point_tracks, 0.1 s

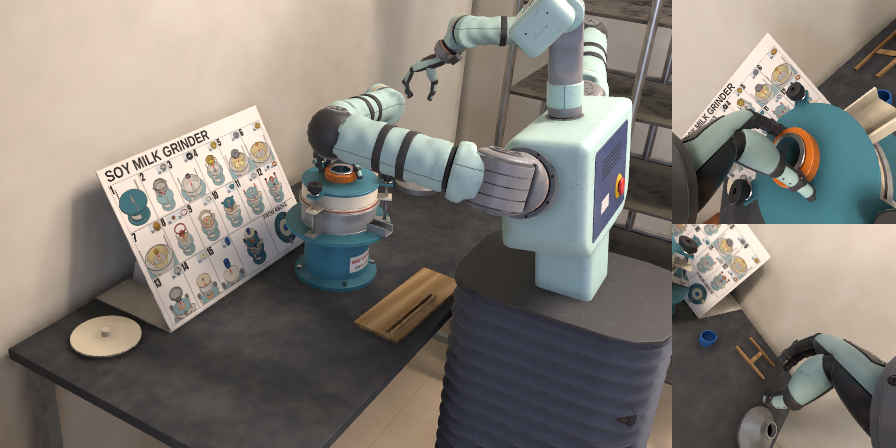R 216 -332 2044, -5 89 46, -93 -21 31, 39, tips 12 13 104, 20 65 105, 5 65 106. L 11 -119 1787, -3 89 46, 91 22 -36, 77, tips 13 6 104, 20 -82 107, 6 -86 105. Base. Camera 978, 5 -89 -46
0: (423.4, 47.8, 1.989)
1: (430.0, 95.7, 2.035)
2: (407.9, 92.0, 2.053)
3: (0.012, 0.013, 0.104)
4: (0.020, 0.065, 0.105)
5: (0.005, 0.065, 0.106)
10: (341.5, 119.4, 1.732)
11: (359.7, 174.1, 1.770)
12: (320.4, 165.8, 1.805)
13: (0.013, 0.006, 0.104)
14: (0.020, -0.082, 0.107)
15: (0.006, -0.086, 0.105)
base: (0.000, 0.000, 0.000)

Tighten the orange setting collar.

0: (423.5, 47.9, 1.989)
1: (430.1, 95.8, 2.035)
2: (407.9, 92.0, 2.054)
4: (0.020, 0.066, 0.105)
10: (342.3, 118.8, 1.731)
11: (360.8, 171.7, 1.780)
12: (319.0, 167.0, 1.794)
13: (0.012, 0.006, 0.104)
14: (0.020, -0.087, 0.105)
15: (0.006, -0.081, 0.105)
